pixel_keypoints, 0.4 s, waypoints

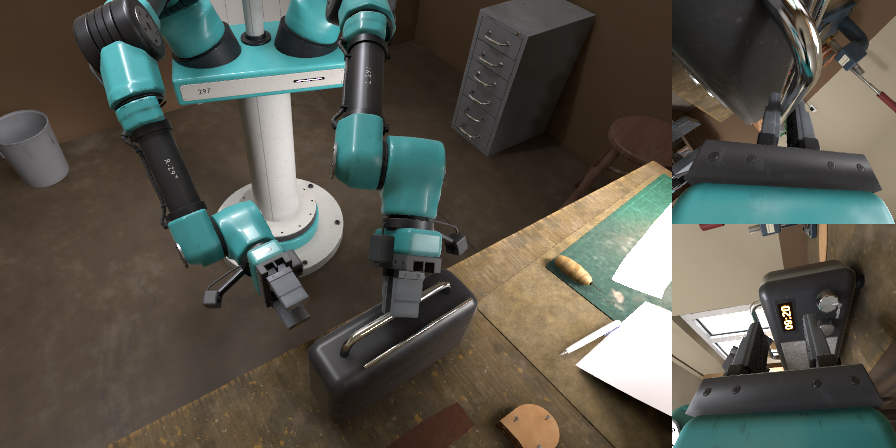R -62 128 689, 55 64 -55, -2 66 75, 44. L 86 111 613, -10 99 -6, 39 -2 -92, 12. Camera 721, 1 -66 -75

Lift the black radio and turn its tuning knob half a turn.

R422544501 L569492501571628488552620515
